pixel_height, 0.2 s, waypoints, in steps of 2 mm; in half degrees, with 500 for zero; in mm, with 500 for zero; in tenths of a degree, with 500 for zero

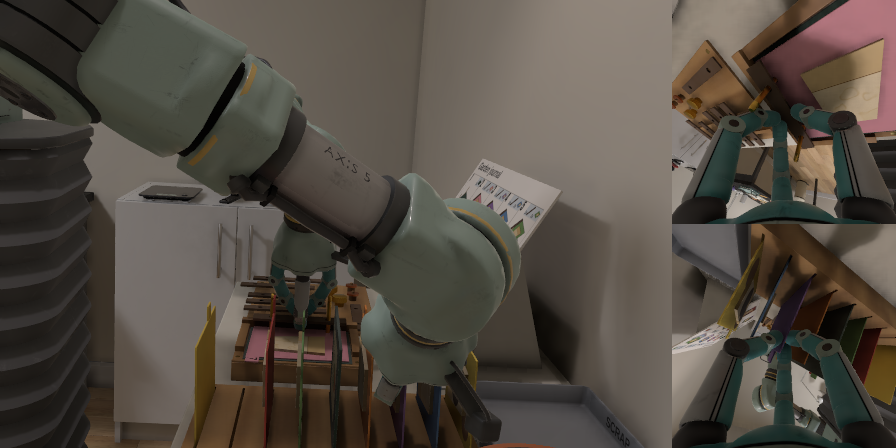R 80 253 654, -1 60 80, -100 3 -3, 5, tips 0 -10 147, 8 5 148, -9 6 147. L -30 312 989, -1 94 34, 3 34 -94, 11, tips 0 18 146, 6 -10 144, -6 -10 144. Base. Camera 1168, 1 18 98, 100 -6 0

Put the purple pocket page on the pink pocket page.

R402365458501500501495t500499500i500499499m505497500 L300316425500500500505t500502499i509499501m491499501 B500500500
